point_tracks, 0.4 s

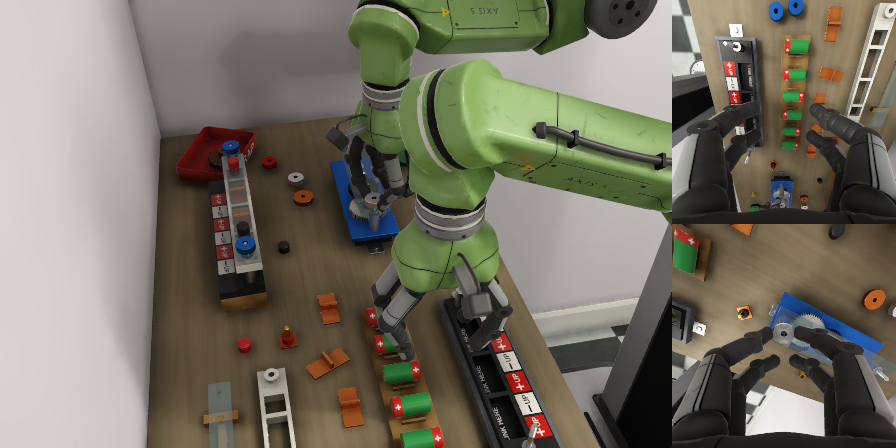R 68 -47 951, 3 75 66, -61 -51 61, 21, tips 18 -18 146, 18 18 146, -18 14 145, -18 -13 145. L 103 108 681, 3 75 66, -98 14 -11, 55, tips 18 36 146, 18 -36 146, -18 -36 147, -18 36 146. Base. Camera 683, -3 -75 -66
0: (384.5, 117.7, 0.872)
1: (392.6, 197.0, 0.939)
2: (373.8, 183.2, 0.963)
3: (0.018, -0.018, 0.146)
4: (0.018, 0.018, 0.146)
5: (-0.018, 0.014, 0.145)
6: (-0.018, -0.013, 0.145)
10: (444.9, 242.9, 0.602)
11: (399.9, 335.5, 0.677)
12: (471.9, 324.0, 0.685)
13: (0.018, 0.036, 0.146)
14: (0.018, -0.036, 0.146)
15: (-0.018, -0.036, 0.147)
16: (-0.018, 0.036, 0.146)
base: (0.000, 0.000, 0.000)

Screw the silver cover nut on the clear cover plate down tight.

0: (388.3, 123.0, 0.861)
1: (385.4, 201.2, 0.931)
2: (387.2, 190.9, 0.948)
3: (0.018, -0.006, 0.142)
4: (0.018, 0.000, 0.139)
5: (-0.018, 0.001, 0.139)
6: (-0.018, 0.000, 0.139)
10: (445.1, 243.0, 0.602)
11: (399.8, 335.6, 0.677)
12: (472.3, 324.0, 0.685)
13: (0.018, 0.035, 0.146)
